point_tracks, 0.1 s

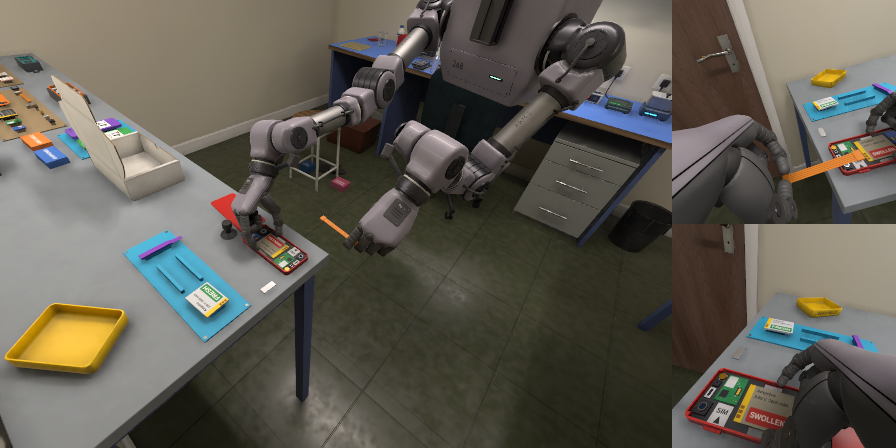R -158 30 698, 26 87 42, -71 46 -53, 33, tips 15 14 124, 23 79 126, 5 44 72, -11 40 64, -27 39 58. L 38 39 607, -39 54 74, 51 -54 67, 1, tips 16 -35 108, 22 -56 110, 5 -46 62, -12 -43 56, -28 -41 51. Base. Camera 521, 8 -74 -67
0: (245.0, 187.4, 0.648)
1: (274.6, 230.6, 0.712)
2: (255.1, 242.0, 0.684)
3: (0.015, 0.014, 0.124)
4: (0.023, 0.079, 0.126)
5: (0.005, 0.044, 0.072)
6: (-0.011, 0.040, 0.064)
7: (-0.027, 0.039, 0.058)
10: (385.4, 207.6, 0.518)
11: (356.6, 240.0, 0.614)
12: (351.6, 246.2, 0.600)
13: (0.016, -0.035, 0.108)
14: (0.022, -0.056, 0.110)
15: (0.005, -0.046, 0.062)
16: (-0.012, -0.043, 0.056)
17: (-0.028, -0.041, 0.051)
base: (0.000, 0.000, 0.000)

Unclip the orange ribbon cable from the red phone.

0: (245.3, 187.7, 0.648)
1: (275.4, 230.6, 0.713)
2: (254.6, 242.6, 0.684)
3: (0.016, 0.011, 0.124)
4: (0.023, 0.081, 0.126)
5: (0.005, 0.043, 0.074)
6: (-0.012, 0.040, 0.066)
7: (-0.027, 0.038, 0.059)
10: (385.5, 207.6, 0.518)
11: (356.6, 240.1, 0.614)
12: (351.8, 246.1, 0.601)
13: (0.018, -0.041, 0.106)
14: (0.022, -0.051, 0.107)
